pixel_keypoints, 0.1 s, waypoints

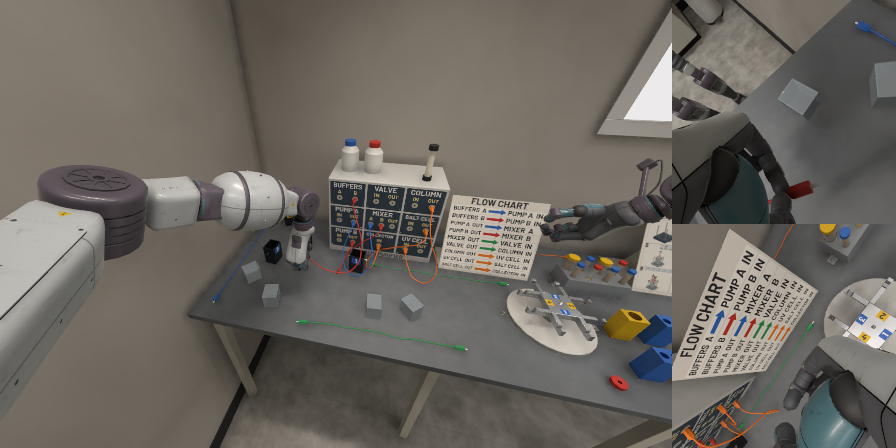R 572 0 683, -91 3 42, 35 61 71, 7, tips 24 39 133, 26 78 136, 8 55 93. L -106 126 891, 22 42 88, 28 -89 36, 0, tips 24 -46 134, 28 -64 136, 9 -54 88. Base. Camera 1537, 0 -82 -58

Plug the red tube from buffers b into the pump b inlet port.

R762496500705495505703502496t500499500i500500500m500499500 L458532533473542527471549530t500495497i501504497m500500499 B500500500
